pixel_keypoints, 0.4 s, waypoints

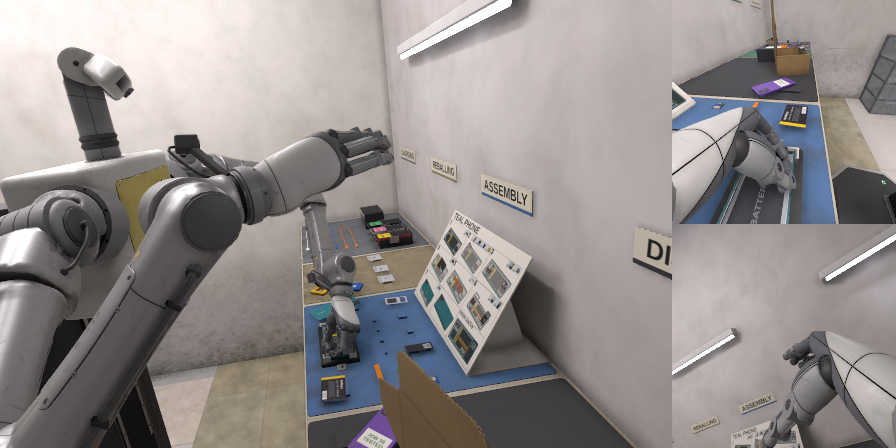R 5 -85 554, 39 -7 92, 82 -43 -38, 104, tips 9 -10 133, 25 112 135, 7 113 135, -11 113 131. L -15 337 1035, -34 94 3, -52 -21 83, 0, tips 18 -41 122, 19 -59 124, 7 -47 72, -11 -45 64. Base. Camera 628, -13 -95 -28

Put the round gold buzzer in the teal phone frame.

R462397500 L509627500490687503496695497t499504500i500495500m500500502r500500502 B500500500
